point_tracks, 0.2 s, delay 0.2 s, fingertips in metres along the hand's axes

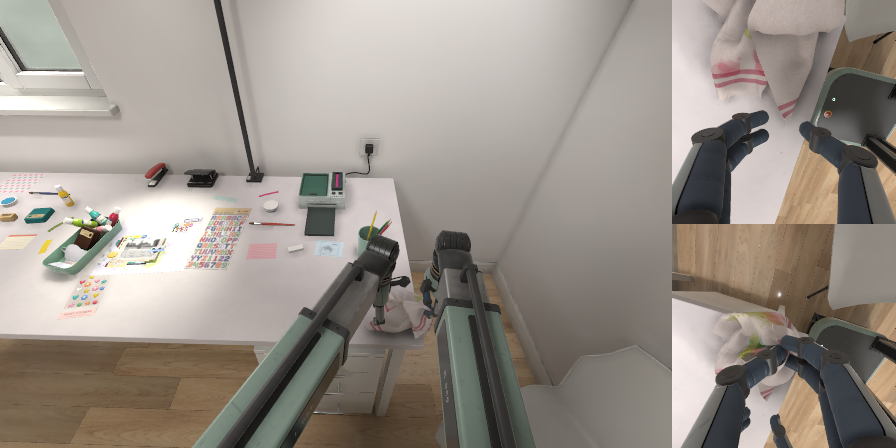R 252 227 847, 0 74 67, 32 64 -70, 0, tips 0 -5 146, 12 5 147, -12 5 147. L 104 240 860, 0 74 67, 14 67 -73, 33, tips 0 26 146, 12 -25 147, -12 -24 147. Camera 1574, 0 -74 -67
0: (438.7, 280.0, 0.766)
1: (426.8, 304.5, 0.854)
2: (430.7, 310.7, 0.840)
3 thumb: (0.000, -0.005, 0.146)
4 index: (0.012, 0.005, 0.147)
5 middle: (-0.012, 0.005, 0.147)
10: (376.7, 284.2, 0.779)
11: (375.3, 319.7, 0.841)
12: (370.8, 302.7, 0.880)
13 thumb: (0.000, 0.026, 0.146)
14 index: (0.012, -0.025, 0.147)
15 middle: (-0.012, -0.024, 0.147)

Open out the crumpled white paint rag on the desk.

0: (438.6, 279.9, 0.766)
1: (426.7, 304.5, 0.854)
2: (430.7, 310.6, 0.840)
3 thumb: (0.000, 0.029, 0.121)
4 index: (0.012, -0.024, 0.130)
5 middle: (-0.012, -0.024, 0.129)
10: (376.8, 292.1, 0.798)
11: (375.4, 326.3, 0.859)
12: (370.9, 309.4, 0.898)
15 middle: (-0.012, -0.025, 0.147)
